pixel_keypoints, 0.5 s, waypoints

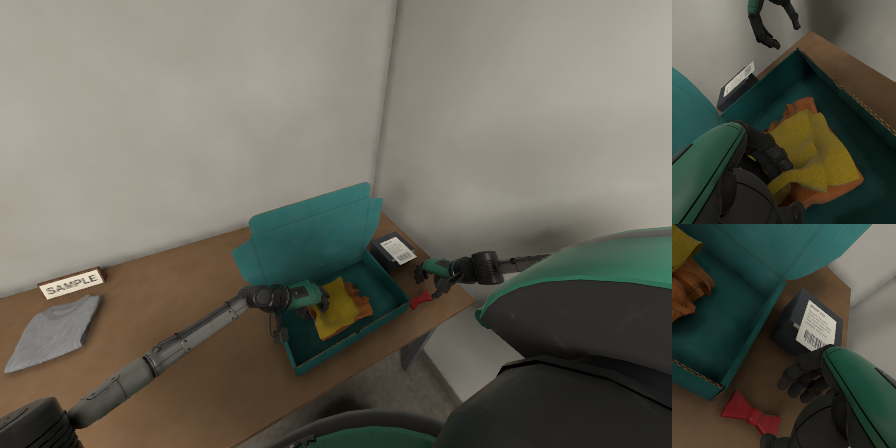R 279 194 685, 2 78 63, -44 -56 70, 47, tips 15 16 124, 21 78 125, 4 78 125, -13 79 122, -28 80 109. L -60 259 661, 13 68 72, -86 44 -26, 31, tips 15 -24 124, 21 -70 125, 4 -70 125, -12 -71 121, -28 -72 109. Base. Head -26 41. Camera 688, 0 -75 -66

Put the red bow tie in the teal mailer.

R600554500598608495581579504t500500500i500499500m500500500r500500500l500500500 L423576250427631261441611288t500500500i500499500m500500500r500501500l500500500 B500500500
